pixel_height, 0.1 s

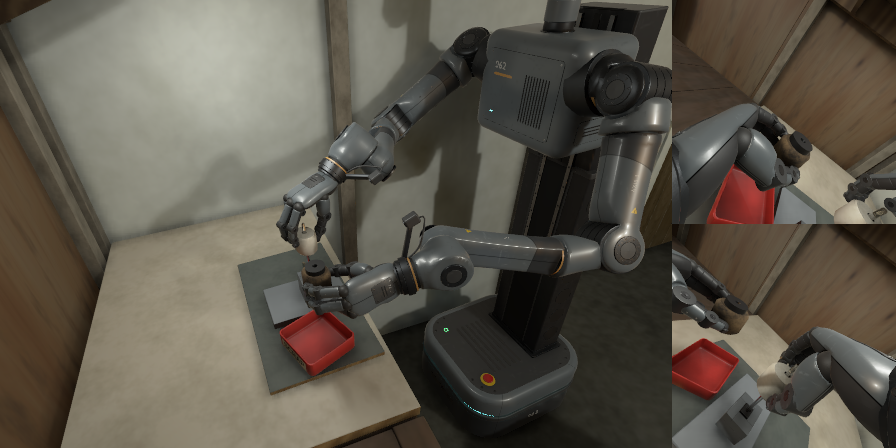R -99 470 661, -24 95 -18, -77 -30 -56, 40, tips 16 11 124, 25 68 125, 6 67 124, -14 43 56. L -58 473 526, -80 29 52, 54 0 84, 40, tips 17 -18 123, 26 -74 124, 6 -74 124, -14 -43 56. Base. Camera 653, -4 55 83, 100 6 0

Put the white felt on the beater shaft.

R302237183500500500485t501513499i499494499m500494498r500500500 L320281180500500500485t502485497i501506499m499509497r500500500 B500500500
